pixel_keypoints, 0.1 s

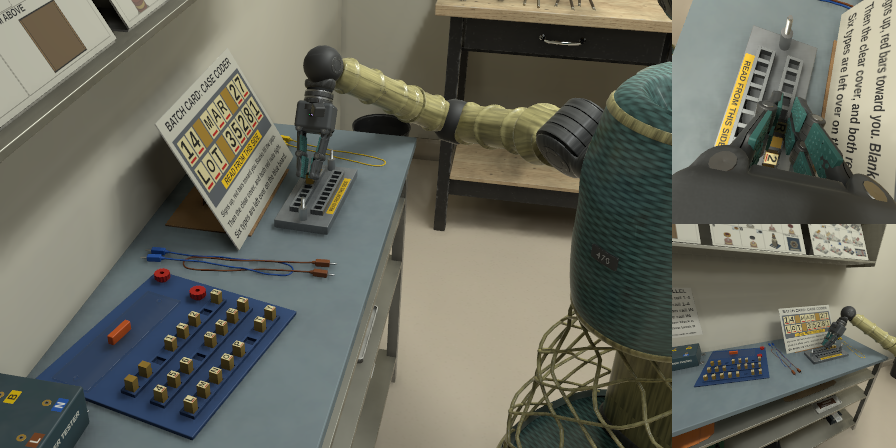R -60 -117 1847, -14 99 1, -97 -14 21, 15. Base. Camera 939, 1 -85 -52

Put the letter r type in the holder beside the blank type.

R479341502477423502465421501 B500500500
